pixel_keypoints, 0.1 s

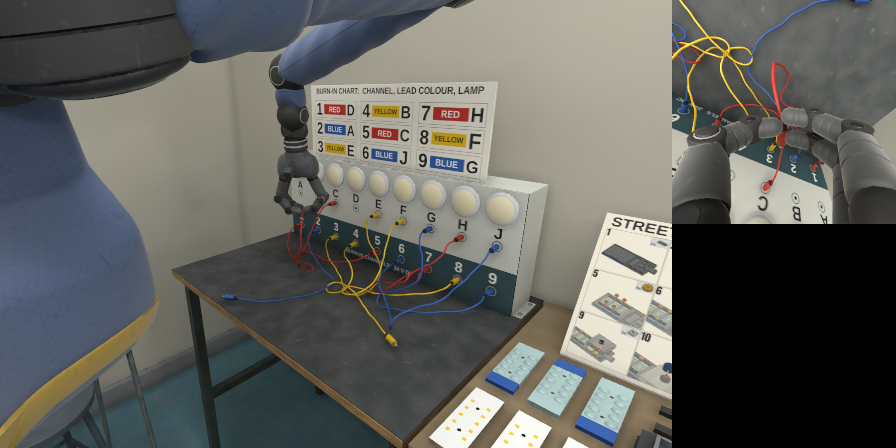R -90 -30 1070, 5 89 45, -96 -8 27, 0, tips 0 -13 159, 15 6 159, -15 12 161. Base. Camera 511, -1 -94 -33

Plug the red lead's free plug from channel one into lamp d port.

R479425530488486525482485529t500513492i500495497m500487494 B500500500
